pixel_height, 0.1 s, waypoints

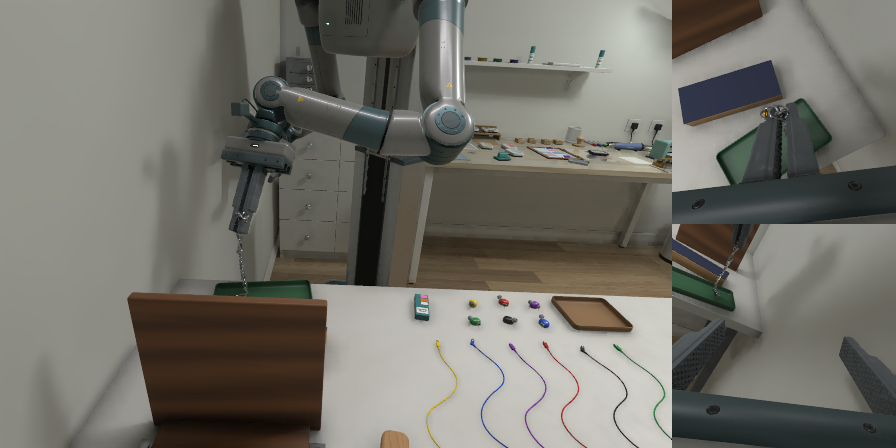R -218 309 1018, -30 17 -94, -88 -43 20, 128. L -164 318 652, -18 82 -55, -95 0 32, 6. Camera 490, 2 42 91, 100 -5 0

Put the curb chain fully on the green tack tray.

R249163181500500500500 L257249118501500500494
